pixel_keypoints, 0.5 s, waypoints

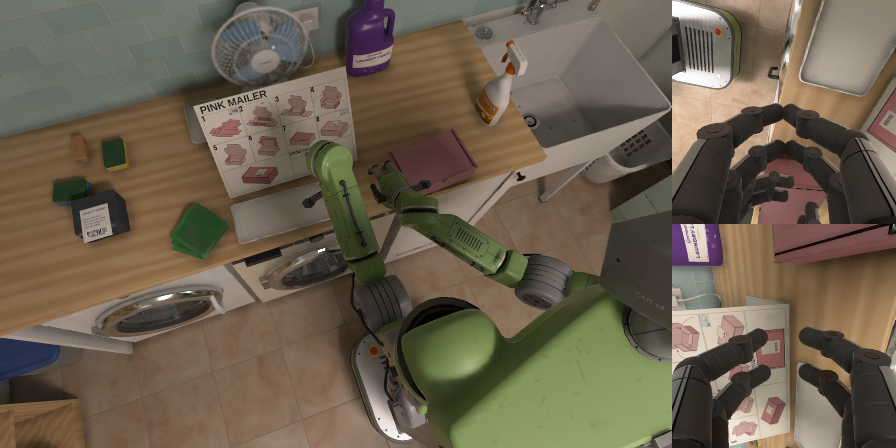R 117 -126 1091, -26 -41 88, 21 86 46, 26, tips 18 -21 147, 18 21 147, -18 21 147, -18 -21 146. L 15 -55 1055, 11 29 95, -51 -81 30, 0, tips 19 5 146, 18 -8 147, -18 -5 147, -18 8 146. Base. Camera 2021, 2 -36 -93

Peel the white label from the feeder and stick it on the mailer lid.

R559452500539417498543443502t500500500i500500500m500500500r500500500 L500442500503463500506472500t500498499i500504498m500504498r500496498 B509623498
